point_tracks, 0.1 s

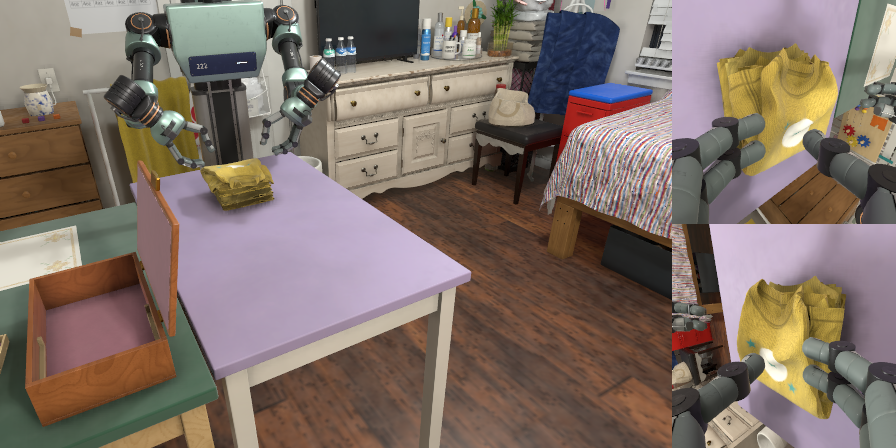R -350 -183 1261, 64 52 57, -63 78 0, 28, tips 0 -23 146, 12 22 147, -12 22 147. L -180 -221 1325, -63 76 17, -67 -42 -62, 28, tips 0 23 146, 12 -22 147, -12 -22 147. Base. Camera 563, -3 -89 -46
0: (164.5, 124.9, 1.192)
1: (208.4, 146.6, 1.261)
2: (196.9, 160.7, 1.261)
3: (0.000, -0.023, 0.146)
4: (0.012, 0.022, 0.147)
5: (-0.012, 0.022, 0.147)
10: (296.9, 109.0, 1.304)
11: (263.8, 139.0, 1.310)
12: (276.7, 147.9, 1.340)
13: (0.000, 0.023, 0.146)
14: (0.012, -0.022, 0.147)
15: (-0.012, -0.022, 0.147)
base: (0.000, 0.000, 0.000)

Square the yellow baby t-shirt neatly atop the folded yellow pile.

0: (164.7, 124.8, 1.194)
1: (208.7, 146.0, 1.264)
2: (196.9, 161.1, 1.261)
3: (0.000, -0.025, 0.146)
4: (0.012, 0.024, 0.147)
5: (-0.012, 0.024, 0.147)
10: (296.3, 108.7, 1.308)
11: (262.9, 138.3, 1.313)
12: (276.8, 148.1, 1.342)
13: (0.000, 0.025, 0.146)
14: (0.012, -0.024, 0.147)
15: (-0.012, -0.024, 0.147)
